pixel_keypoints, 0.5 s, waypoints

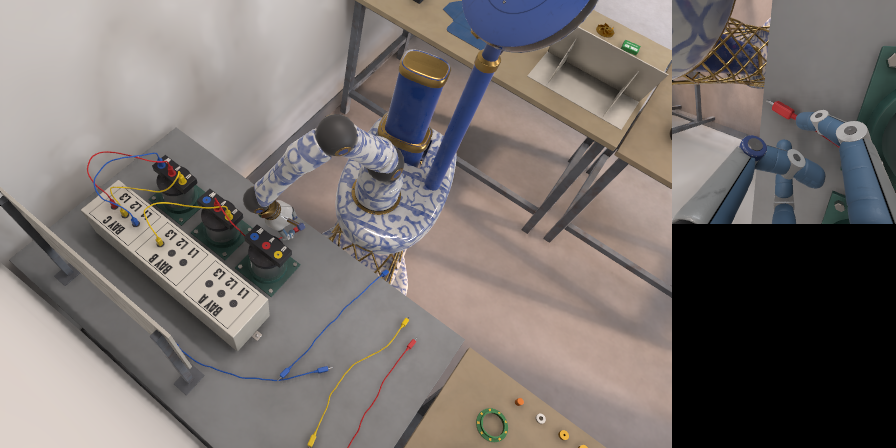R -140 2 1627, 30 27 92, -83 55 11, 33, tips 0 28 102, 19 12 146, -20 12 147. Base. Camera 1488, 8 -48 -87

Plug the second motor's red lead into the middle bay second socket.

R446488524466499523455509522t500500500i500500500m500500500 B500500500
